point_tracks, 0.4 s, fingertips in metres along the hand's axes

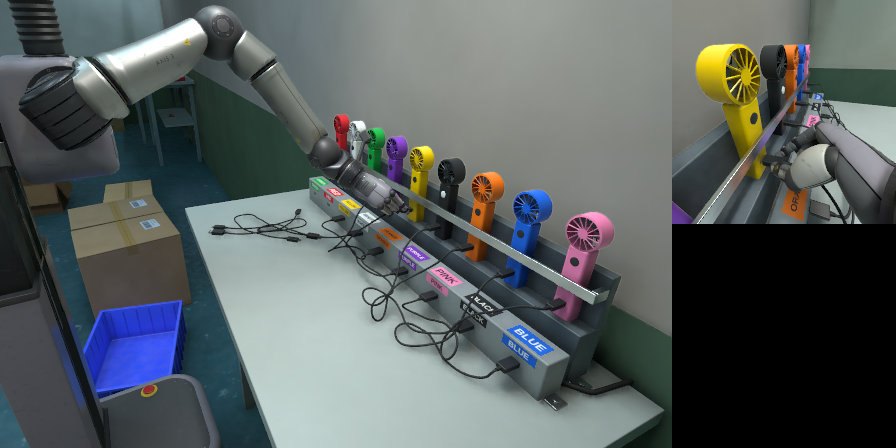R 140 -35 876, 68 45 58, 40 43 -81, 0, tips 12 34 102, 13 52 106, 5 38 53, -8 36 47. Base. Camera 1269, 1 -90 -43
0: (365.0, 177.6, 0.806)
1: (398.3, 204.8, 0.884)
2: (403.3, 208.6, 0.868)
3 thumb: (0.012, 0.034, 0.102)
4 index: (0.013, 0.052, 0.106)
5 middle: (0.005, 0.038, 0.053)
6 ring: (-0.008, 0.036, 0.047)
base: (0.000, 0.000, 0.000)

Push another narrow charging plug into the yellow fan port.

0: (369.0, 177.6, 0.812)
1: (401.6, 204.4, 0.890)
2: (406.7, 208.1, 0.874)
3 thumb: (0.019, 0.069, 0.079)
4 index: (0.024, 0.007, 0.074)
5 middle: (0.005, 0.037, 0.053)
